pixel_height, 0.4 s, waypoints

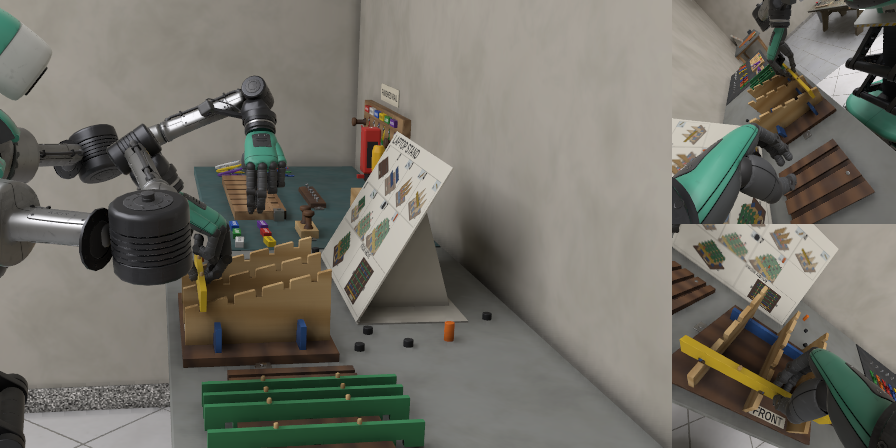R -197 432 1466, -3 100 3, 99 3 11, 5, tips 15 36 124, 24 55 126, 6 56 125, -10 43 56, -22 41 51. L -141 392 1794, 0 100 0, -19 0 98, 18, tips 15 -31 124, 23 -64 126, 6 -63 125, -10 -40 66, -22 -39 59. Base. Camera 531, 1 23 97, 100 -3 0

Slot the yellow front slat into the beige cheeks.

R201283081500500500495t501508498i499495498m500497499r501499500l501500500 L254203140499499500499t500500500i500500499m500501499r500500500l500500499 B500500500
